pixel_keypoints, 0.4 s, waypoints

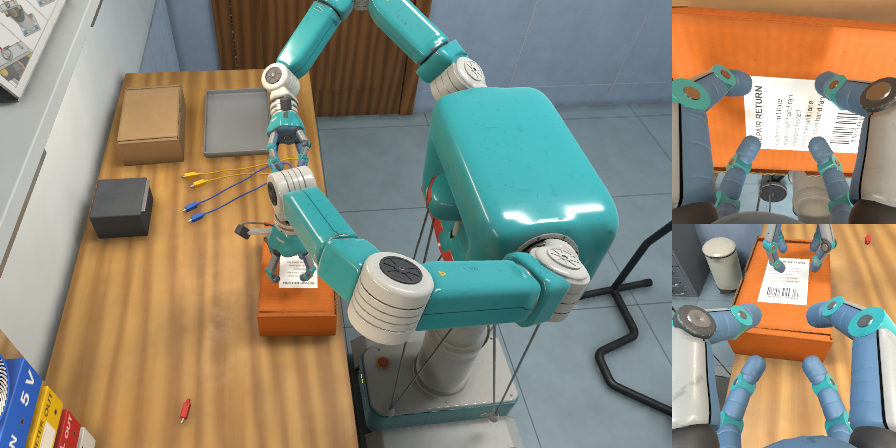R -98 -118 1152, 12 94 -31, -77 29 57, 46, tips 0 -30 123, 30 0 123, 0 29 123, -30 0 123. L -91 82 1063, -8 66 75, -77 -51 37, 59, tips 0 37 123, 37 0 123, 0 -36 123, -37 0 123. Base. Camera 958, 3 -66 -75

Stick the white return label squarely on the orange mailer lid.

R448343500i500500500m500500500r500500499 L467513413443556417469584431t500490498i488500498m500512497r512500497 B500500500
